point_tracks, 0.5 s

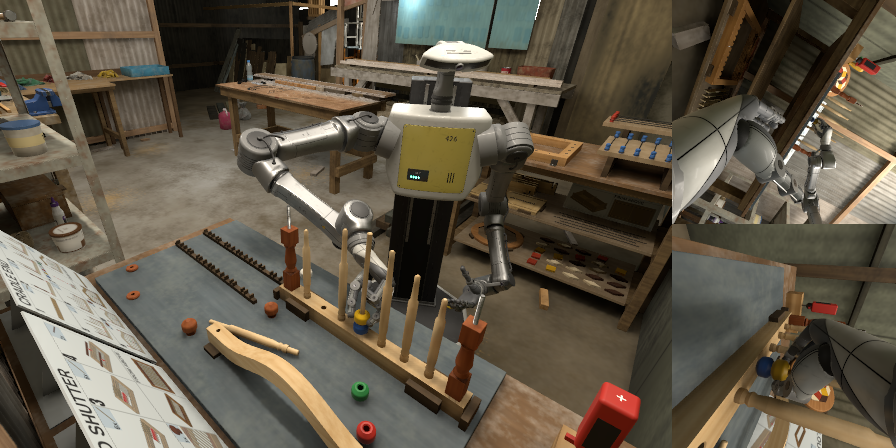R 55 194 765, -43 83 -36, 86 26 -43, 15, tips 15 29 134, 16 73 136, 7 48 72, -11 45 65. L 416 204 1204, -59 -58 -56, 39 -81 43, 104, tips 9 10 133, 25 -112 135, 6 -113 135, -11 -113 131. Base. Camera 1395, 2 -87 -49
0: (382.5, 265.2, 0.808)
1: (353.5, 311.6, 0.773)
2: (368.4, 317.7, 0.757)
3: (0.015, 0.029, 0.134)
4: (0.016, 0.073, 0.136)
5: (0.007, 0.048, 0.072)
6: (-0.011, 0.045, 0.065)
10: (473.7, 300.9, 1.270)
11: (464.3, 268.2, 1.230)
12: (455.4, 301.1, 1.177)
13: (0.009, 0.010, 0.133)
14: (0.025, -0.112, 0.135)
15: (0.006, -0.113, 0.135)
16: (-0.011, -0.113, 0.131)
base: (0.000, 0.000, 0.000)

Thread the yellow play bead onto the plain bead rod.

0: (382.6, 264.8, 0.807)
1: (351.9, 310.5, 0.774)
2: (370.2, 318.1, 0.755)
3: (0.014, 0.024, 0.134)
4: (0.016, 0.078, 0.135)
5: (0.007, 0.048, 0.076)
6: (-0.011, 0.044, 0.069)
10: (473.7, 300.8, 1.270)
11: (464.3, 268.1, 1.230)
12: (455.5, 301.1, 1.177)
